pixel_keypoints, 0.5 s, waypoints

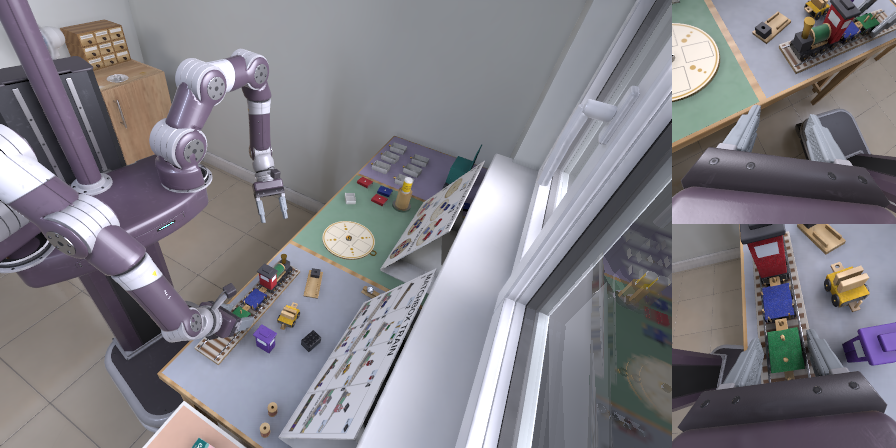R -263 247 966, 27 16 95, 86 40 -31, 62. L -206 -22 1199, 19 98 5, -92 20 -33, 64. Base. Camera 891, 9 -73 -68

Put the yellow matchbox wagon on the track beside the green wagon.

R374632482389616484413638484 L438445444430504443457499439
